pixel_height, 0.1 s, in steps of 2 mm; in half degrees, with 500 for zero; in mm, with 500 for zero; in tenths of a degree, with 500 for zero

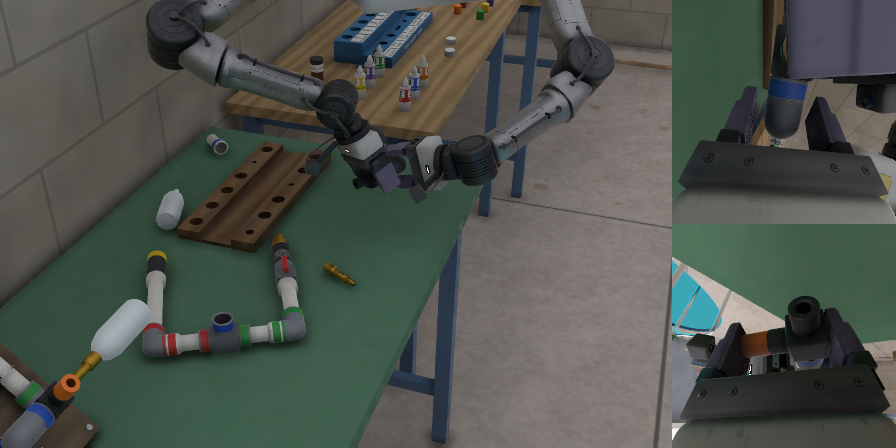R 61 797 1417, 43 90 -4, -45 25 85, 79. L 95 793 1462, -84 30 46, -25 -96 16, 55. Base. Camera 1730, -1 53 84, 100 3 0

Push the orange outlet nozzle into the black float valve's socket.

R377178467500500500460 L393165468500500500460 B500500500
